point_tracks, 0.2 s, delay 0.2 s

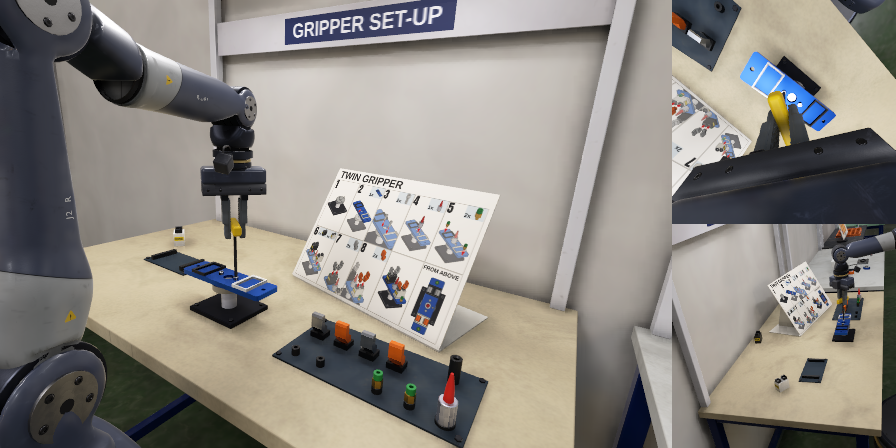R -191 14 697, -5 96 26, -93 5 -37, 15. Base. Camera 373, 5 -96 -26
0: (232.4, 166.6, 0.666)
1: (243.3, 229.8, 0.704)
2: (224.2, 230.9, 0.691)
base: (0.000, 0.000, 0.000)

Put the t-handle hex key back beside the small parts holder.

0: (236.4, 158.1, 0.659)
1: (242.3, 222.4, 0.696)
2: (231.9, 223.5, 0.685)
